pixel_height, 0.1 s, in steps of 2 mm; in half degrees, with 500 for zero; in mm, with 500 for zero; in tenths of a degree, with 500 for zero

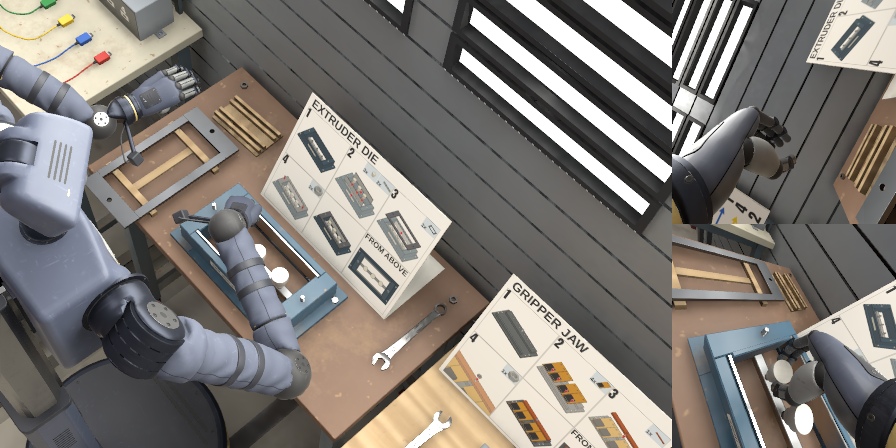R -121 1756 974, 0 100 0, 18 0 98, 31, tips 15 24 124, 23 70 125, 6 70 125, -9 40 58, -21 40 53. L -232 1625 1247, 46 58 67, -74 67 -6, 20, tips 15 -29 124, 21 -64 125, 4 -64 125, -12 -65 121, -28 -66 109. Base. Camera 2677, 5 87 49, 100 -6 0

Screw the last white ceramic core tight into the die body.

R235228461500557500486t502513497i499493499m499493498r499501499l500501499 L189090526500500500499t500500500r500500500l500500500 B500500500
